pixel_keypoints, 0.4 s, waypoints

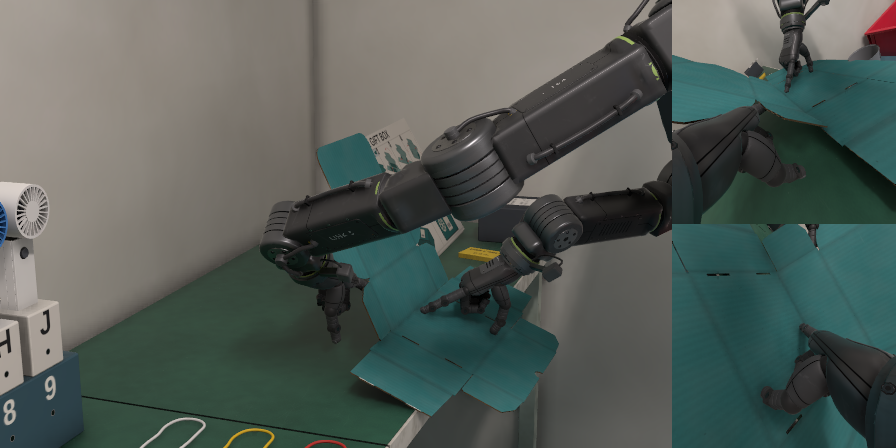R 221 160 1687, -7 92 39, -100 -7 -1, 52, tips 20 14 102, 23 126 75, 4 30 61, -8 28 56, -17 28 52. L 11 148 1544, 7 94 34, -50 33 -80, 51, tips 16 -13 105, 22 -123 78, 4 -30 61, -7 -28 56, -16 -28 53. Base. Camera 1369, -1 -97 -24

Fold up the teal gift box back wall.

R621548509659646499618662501t500498500i510493508m500500500r499499501l501500500 L520542501508675491533650496t500500500i504496492m500500500r500500500l501500500 B500500500
